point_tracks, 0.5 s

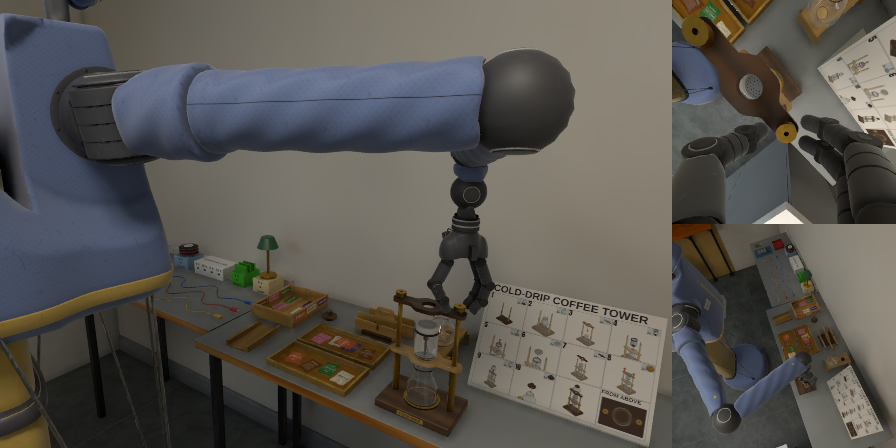R 285 185 1017, -1 97 25, 98 -4 21, 41, tips 0 -32 177, 15 31 178, -15 31 178. Base. Camera 735, 2 -97 -25
0: (462.0, 253.5, 0.987)
1: (445.5, 303.6, 1.010)
2: (469.6, 301.5, 1.023)
3: (0.000, -0.032, 0.177)
4: (0.015, 0.031, 0.178)
5: (-0.015, 0.031, 0.178)
base: (0.000, 0.000, 0.000)

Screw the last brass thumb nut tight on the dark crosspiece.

0: (463.1, 252.5, 0.985)
1: (456.3, 306.9, 0.988)
2: (460.9, 297.0, 1.041)
3: (0.000, -0.033, 0.176)
5: (-0.015, 0.032, 0.178)
